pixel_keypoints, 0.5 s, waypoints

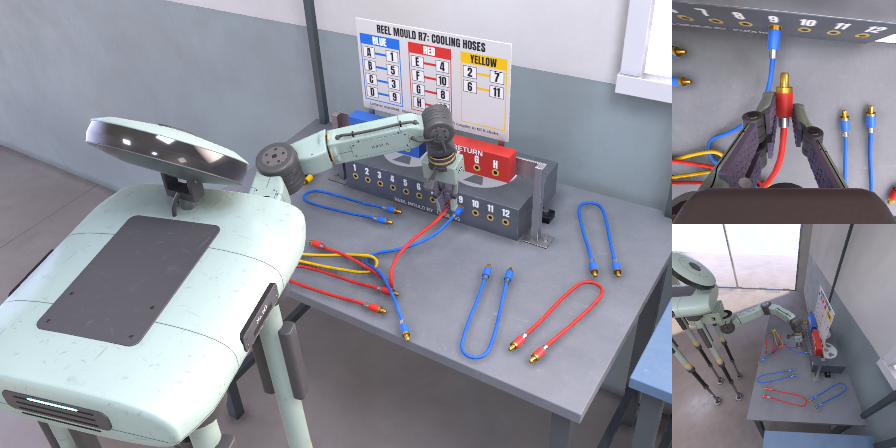R 272 -53 1798, 20 67 71, 85 24 -47, 16. Base. Camera 1210, -11 -79 -60

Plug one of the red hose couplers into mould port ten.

R620445538620493535630497537 B500500500
